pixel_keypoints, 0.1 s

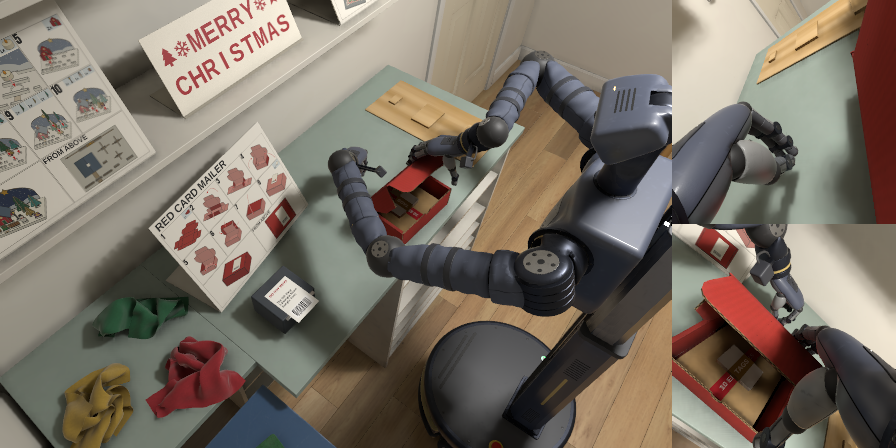R 263 -140 1366, -6 58 81, -86 -44 26, 96, tips 15 -17 120, 22 116 118, 4 114 121, -13 113 118, -28 108 100. L 71 -152 1523, 6 47 88, -29 85 -43, 0, tips 15 -44 124, 24 -52 125, 6 -52 125, -10 -41 61, -22 -41 55. Base. Camera 2033, 0 -61 -79

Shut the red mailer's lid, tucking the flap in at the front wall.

R606379503615438501577413502t500499499i500497502m501498501r500500500l499502499 L521389500t500497499i499502499m500501499r500500500l500500500 B500500500
